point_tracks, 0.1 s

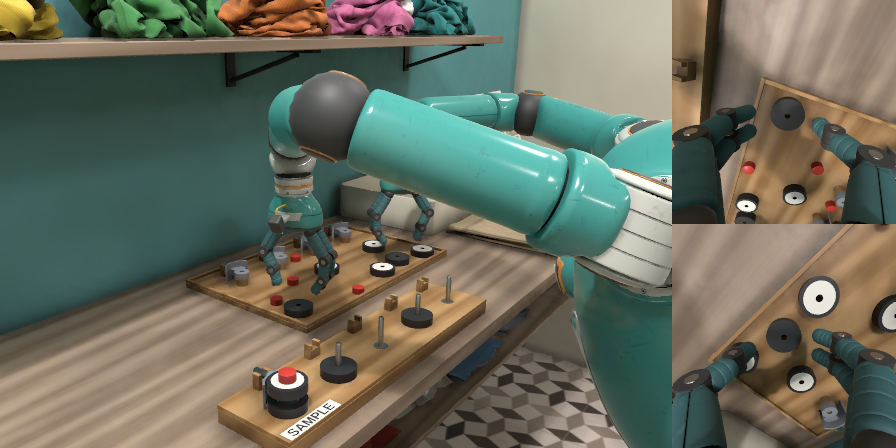R 128 21 1259, -2 96 29, -98 4 -22, 58, tips 0 -38 145, 12 37 147, -12 37 147. L -63 91 1025, 2 96 29, -93 -9 36, 58, tips 0 38 145, 12 -37 146, -12 -37 147. Base. Camera 468, 1 -95 -30
0: (401.8, 174.9, 1.224)
1: (417.0, 232.5, 1.267)
2: (379.8, 234.3, 1.250)
3: (0.000, -0.038, 0.145)
4: (0.012, 0.037, 0.147)
5: (-0.012, 0.037, 0.147)
10: (293.9, 208.0, 0.991)
11: (275.3, 275.8, 1.040)
12: (318.6, 281.7, 1.011)
13: (0.000, 0.038, 0.145)
14: (0.012, -0.037, 0.146)
15: (-0.012, -0.037, 0.147)
base: (0.000, 0.000, 0.000)

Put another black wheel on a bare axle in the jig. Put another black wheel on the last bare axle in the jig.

0: (401.6, 176.5, 1.232)
1: (416.7, 233.7, 1.276)
2: (379.4, 235.3, 1.259)
5: (-0.012, 0.039, 0.147)
10: (291.7, 210.2, 1.004)
11: (272.5, 277.8, 1.049)
12: (317.1, 281.9, 1.028)
14: (0.012, -0.037, 0.147)
15: (-0.012, -0.038, 0.147)
